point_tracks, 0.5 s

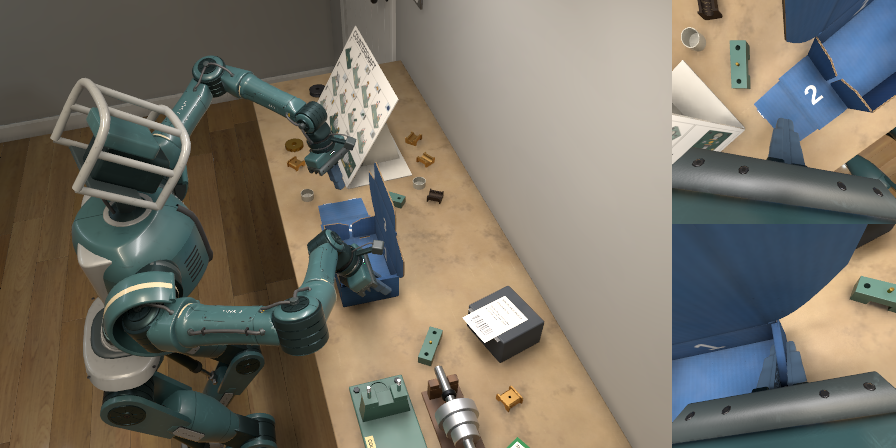R 112 146 1512, 65 46 60, 20 66 -72, 9. L 8 -104 1696, 33 74 59, -63 64 -44, 0. Base. Camera 1203, -7 -72 -69
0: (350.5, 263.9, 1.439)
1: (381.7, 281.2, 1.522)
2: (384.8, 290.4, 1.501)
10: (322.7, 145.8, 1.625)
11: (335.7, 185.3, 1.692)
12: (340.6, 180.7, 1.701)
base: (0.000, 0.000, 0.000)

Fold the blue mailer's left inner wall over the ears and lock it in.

0: (350.7, 266.6, 1.447)
1: (382.2, 285.4, 1.526)
2: (384.4, 291.7, 1.511)
10: (326.1, 150.8, 1.684)
11: (337.0, 187.4, 1.758)
12: (336.0, 182.4, 1.774)
